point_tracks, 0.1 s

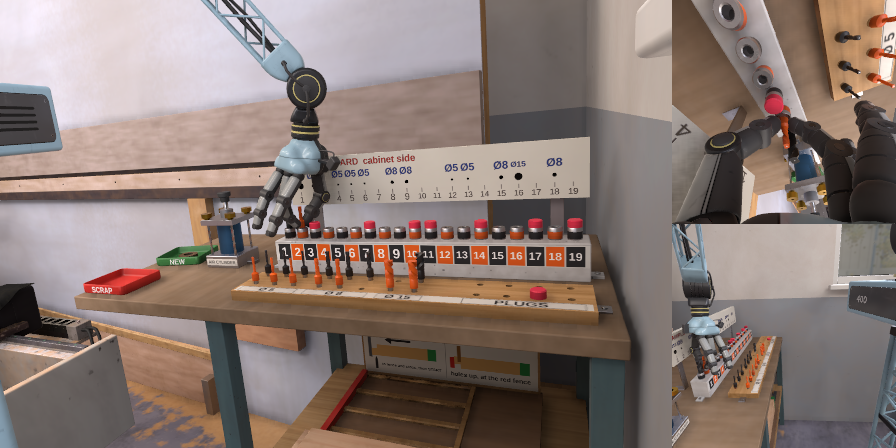R -76 -13 1069, -6 96 29, -75 14 -64, 7, tips 0 -16 175, 30 100 175, 0 14 178, -30 95 176. Base. Camera 311, -10 -97 -20
0: (303.0, 163.5, 1.034)
1: (305.6, 216.4, 1.077)
2: (296.0, 218.1, 1.060)
3: (0.000, -0.016, 0.175)
4: (0.030, 0.100, 0.175)
5: (0.000, 0.014, 0.178)
6: (-0.030, 0.095, 0.176)
base: (0.000, 0.000, 0.000)

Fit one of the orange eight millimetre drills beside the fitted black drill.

0: (303.3, 163.5, 1.034)
1: (304.4, 216.6, 1.075)
2: (297.1, 217.8, 1.062)
3: (0.000, 0.008, 0.163)
4: (0.030, 0.099, 0.175)
5: (0.000, -0.023, 0.157)
